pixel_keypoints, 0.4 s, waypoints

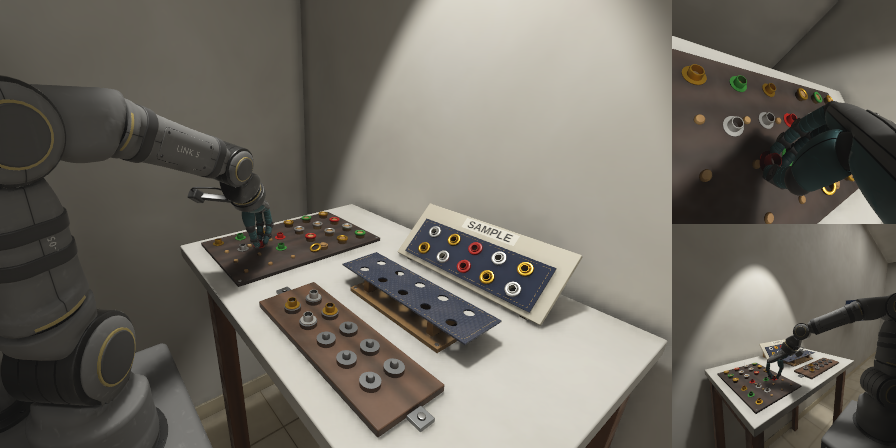R -159 35 771, 0 92 39, 25 -37 89, 9, tips 12 29 104, 18 52 105, 3 48 104. Base. Camera 359, 0 -93 -38

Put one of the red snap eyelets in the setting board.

R433441370436538380440531373t501504499i500496499m500500500 B500500500
